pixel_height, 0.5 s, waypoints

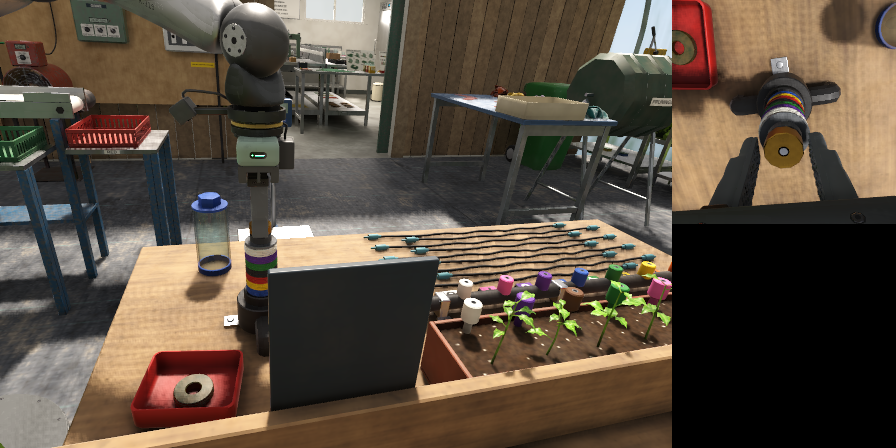R -91 229 489, 0 100 -1, -18 1 98, 38. Camera 397, 2 42 91, 100 -6 0

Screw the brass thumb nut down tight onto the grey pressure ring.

R259219169501372501500
